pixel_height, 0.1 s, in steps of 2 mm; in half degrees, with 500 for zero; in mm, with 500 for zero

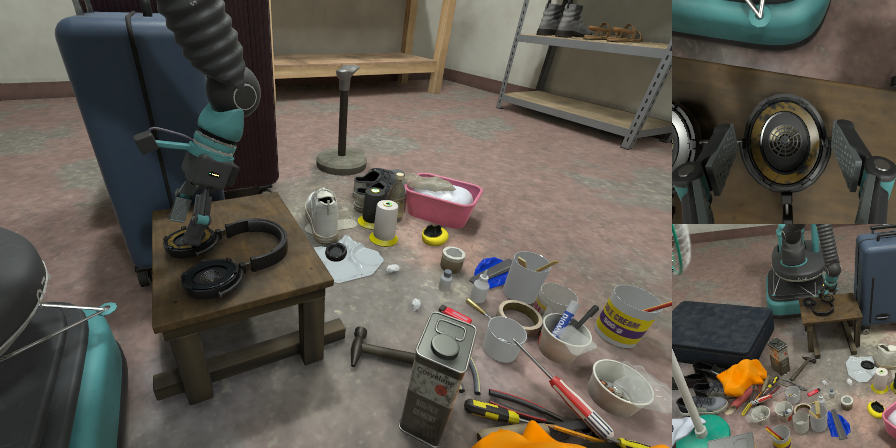R -240 321 494, -39 88 -27, -57 0 82, 73. Camera 585, 2 53 85, 100 -3 0

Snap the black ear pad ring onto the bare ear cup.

R183222136
